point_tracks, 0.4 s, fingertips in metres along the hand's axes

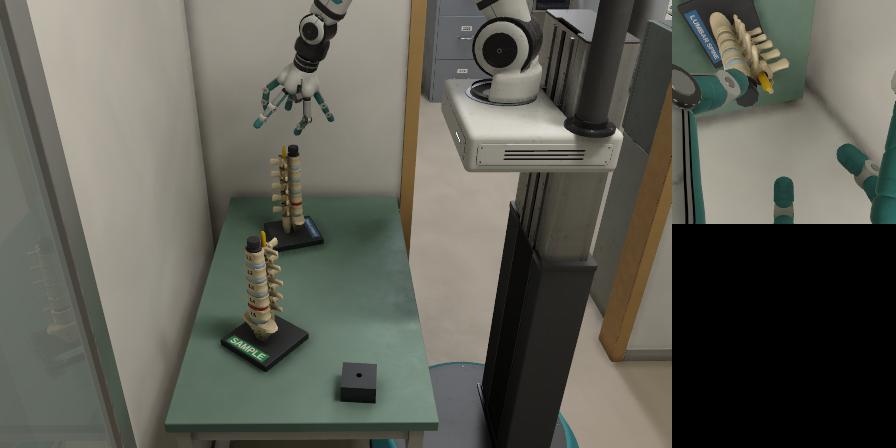R -125 -272 1576, -34 70 63, -54 -69 49, 91, tips 0 -54 147, 113 -37 129, 31 43 146, -32 43 146, -112 -37 130. Base. Camera 1679, 0 -86 -51
0: (300.1, 75.7, 1.501)
1: (296.9, 129.4, 1.549)
2: (275.2, 102.9, 1.603)
3 thumb: (0.000, -0.054, 0.147)
4 index: (0.113, -0.037, 0.129)
5 middle: (0.031, 0.043, 0.146)
6 ring: (-0.032, 0.043, 0.146)
7 little: (-0.112, -0.037, 0.130)
base: (0.000, 0.000, 0.000)

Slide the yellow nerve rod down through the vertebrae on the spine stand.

0: (316.0, 65.5, 1.468)
1: (303.3, 118.3, 1.524)
2: (283.2, 85.0, 1.566)
5 middle: (0.032, 0.044, 0.146)
6 ring: (-0.033, 0.044, 0.146)
7 little: (-0.113, -0.037, 0.129)
